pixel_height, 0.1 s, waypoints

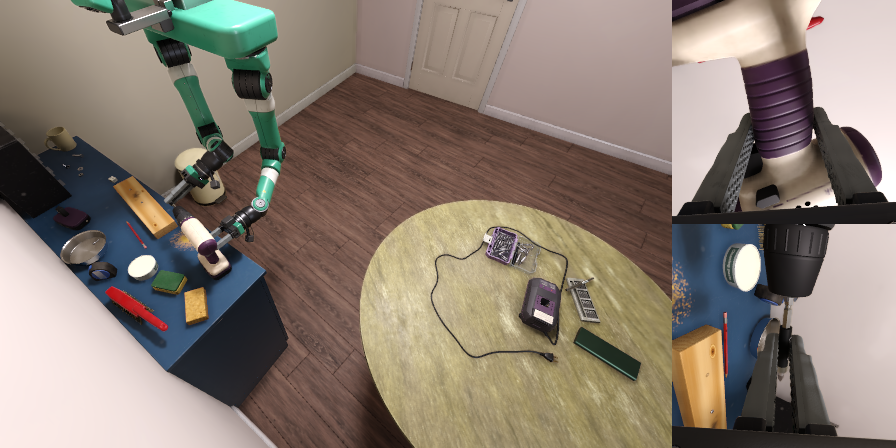R -578 773 721, -72 40 -57, -25 -91 -32, 10. L -450 848 574, -63 -3 -77, 75 -25 -61, 51. Base. Camera 1017, -1 78 62, 100 2 0

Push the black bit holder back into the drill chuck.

R170201244500500500491 L203248169500500499490 B500500500
